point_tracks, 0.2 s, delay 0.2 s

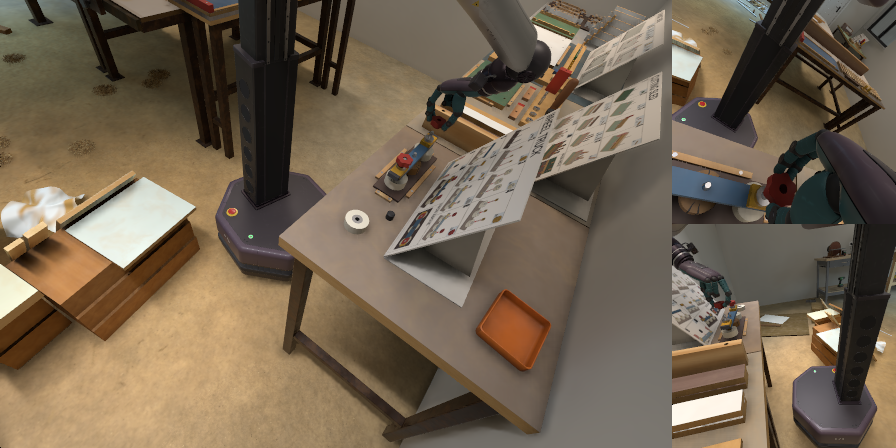R 265 -268 842, -17 60 78, -59 -70 41, 31, tips 14 23 124, 24 68 126, 6 69 126, -10 43 56, -22 42 51. Base. Camera 1412, 17 -60 -78
0: (459.1, 75.1, 0.749)
1: (444.6, 125.1, 0.832)
2: (430.6, 114.1, 0.852)
3: (0.014, 0.023, 0.124)
4: (0.024, 0.068, 0.126)
5: (0.006, 0.069, 0.126)
6: (-0.010, 0.043, 0.056)
7: (-0.022, 0.042, 0.051)
base: (0.000, 0.000, 0.000)

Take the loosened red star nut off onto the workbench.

0: (457.0, 84.8, 0.681)
1: (433.0, 136.1, 0.763)
2: (434.7, 128.0, 0.785)
3: (0.017, 0.046, 0.118)
4: (0.023, 0.058, 0.123)
5: (0.006, 0.057, 0.121)
6: (-0.010, 0.042, 0.056)
7: (-0.021, 0.041, 0.052)
